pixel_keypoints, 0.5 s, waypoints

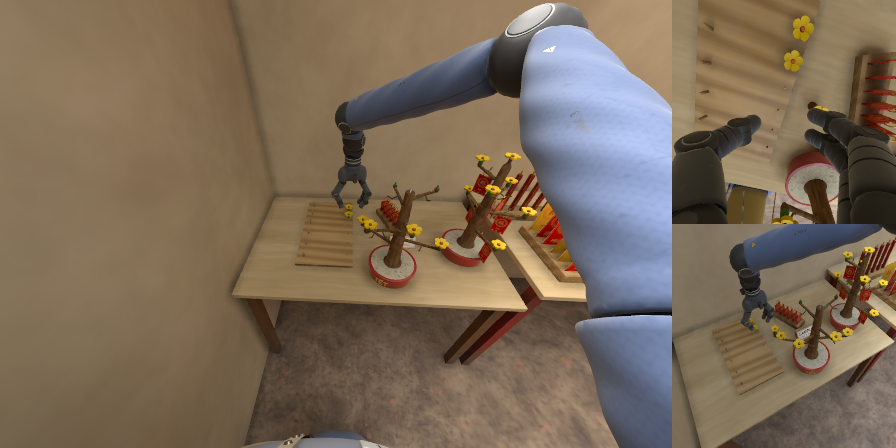R 63 -89 938, 1 76 65, 98 -12 13, 59, tips 0 -42 177, 15 40 178, -15 40 178. Base. Head 3 41. Camera 719, 0 -75 -66

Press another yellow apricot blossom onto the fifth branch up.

R513441636503476625521472629t500500500i500500500m500500500 B500500500
